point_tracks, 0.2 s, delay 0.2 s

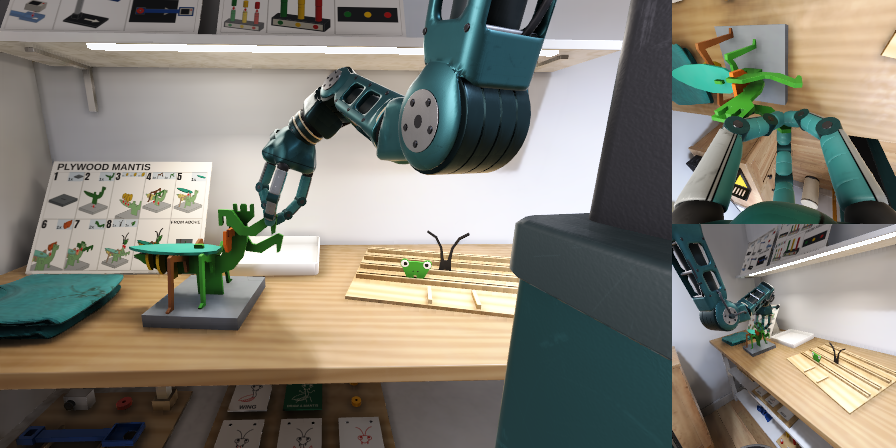R -114 -14 591, -32 93 18, 80 36 -48, 1, tips 0 -7 151, 6 3 151, -12 7 152. Base. Camera 1073, 0 -97 -24
0: (291.3, 151.1, 0.569)
1: (267.8, 213.4, 0.596)
2: (276.1, 217.6, 0.585)
3: (0.000, -0.007, 0.151)
4: (0.006, 0.003, 0.151)
5: (-0.012, 0.007, 0.152)
base: (0.000, 0.000, 0.000)

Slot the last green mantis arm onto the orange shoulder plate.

0: (290.1, 153.0, 0.569)
1: (267.4, 215.3, 0.598)
2: (277.4, 220.1, 0.585)
3: (0.000, 0.005, 0.143)
4: (-0.013, -0.007, 0.137)
5: (0.010, -0.006, 0.138)
